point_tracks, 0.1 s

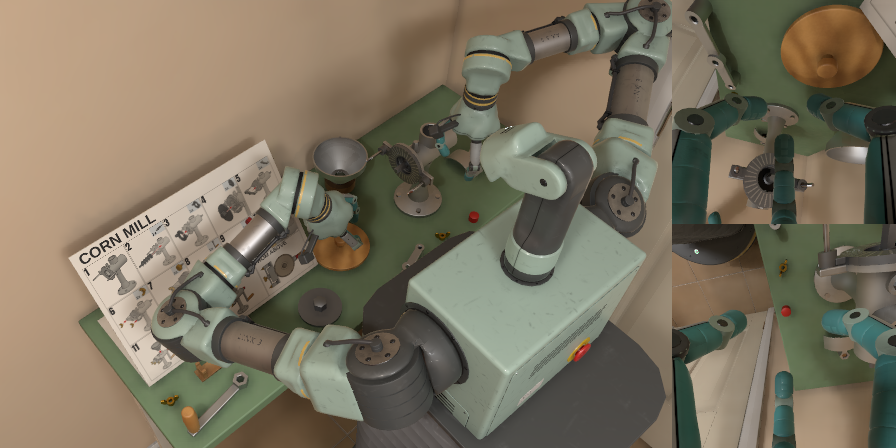R 253 -127 1355, -1 62 79, -1 -79 62, 68, tips 0 -42 146, 37 21 146, -36 21 147. L 24 11 1381, 38 27 89, -92 19 34, 36, tips 0 30 146, 21 -12 146, -21 -12 146. Base. Camera 1227, 0 -62 -79
0: (475.4, 111.3, 1.261)
1: (468.2, 174.2, 1.328)
2: (462.4, 141.0, 1.382)
3: (0.000, -0.042, 0.146)
4: (0.037, 0.021, 0.146)
5: (-0.036, 0.021, 0.147)
10: (323.2, 211.4, 1.274)
11: (334.1, 231.2, 1.390)
12: (360.3, 225.9, 1.371)
13: (0.000, 0.030, 0.146)
14: (0.021, -0.012, 0.146)
15: (-0.021, -0.012, 0.146)
base: (0.000, 0.000, 0.000)

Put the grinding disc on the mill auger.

0: (475.4, 111.3, 1.260)
1: (468.1, 174.2, 1.328)
2: (462.4, 141.1, 1.382)
5: (-0.036, 0.021, 0.146)
10: (322.4, 215.2, 1.269)
11: (332.9, 236.4, 1.383)
12: (353.9, 235.2, 1.369)
13: (0.000, 0.022, 0.144)
14: (0.014, -0.008, 0.143)
15: (-0.014, -0.008, 0.143)
